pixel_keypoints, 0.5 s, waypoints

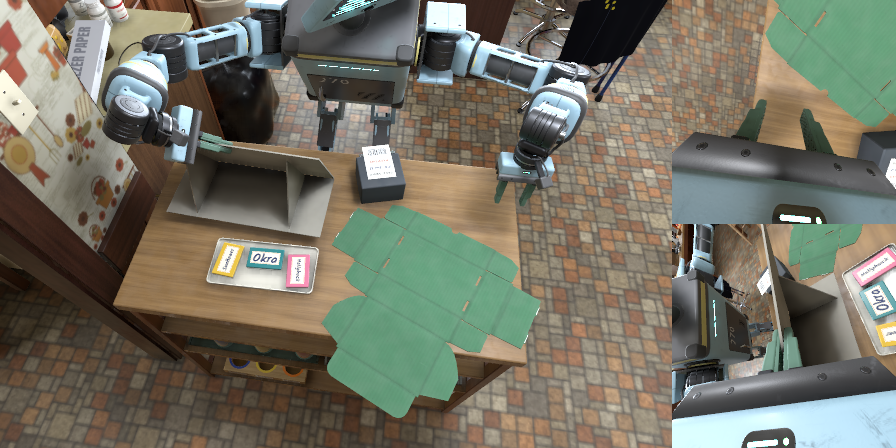R -245 -170 967, 74 13 66, -16 99 -1, 3. L 421 -61 1055, -1 66 75, -99 -12 9, 48. Base. Camera 1879, -2 -52 -86

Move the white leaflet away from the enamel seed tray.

R313290564363336531360345533 L689403500 B500500500
